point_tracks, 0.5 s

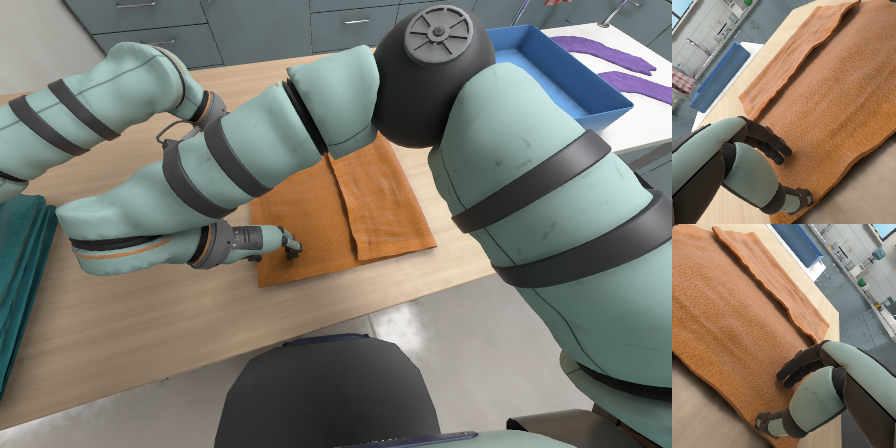R -108 51 388, -3 45 89, 97 -20 13, 40, tips 13 13 105, 18 65 105, 3 66 106. L -157 -127 474, -4 44 90, -97 20 -14, 40, tips 13 -13 105, 18 -66 105, 3 -66 105. Base. Head -6 46. Camera 392, 3 -44 -90
0: (250.8, 221.4, 0.280)
1: (254.4, 256.9, 0.384)
2: (289.6, 249.2, 0.392)
3: (0.013, 0.013, 0.105)
4: (0.018, 0.065, 0.105)
5: (0.003, 0.066, 0.106)
10: (240.7, 111.7, 0.367)
11: (245.3, 164.7, 0.470)
12: (274.4, 159.9, 0.478)
13: (0.013, -0.013, 0.105)
14: (0.018, -0.066, 0.105)
15: (0.003, -0.066, 0.105)
base: (0.000, 0.000, 0.000)
head: (-0.100, 0.798)

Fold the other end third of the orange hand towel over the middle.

0: (251.9, 222.9, 0.285)
1: (255.1, 257.7, 0.388)
2: (290.0, 250.0, 0.396)
10: (241.3, 114.8, 0.372)
11: (246.3, 166.7, 0.475)
12: (275.1, 161.7, 0.483)
13: (0.013, -0.012, 0.104)
15: (0.003, -0.067, 0.106)
head: (-0.098, 0.795)
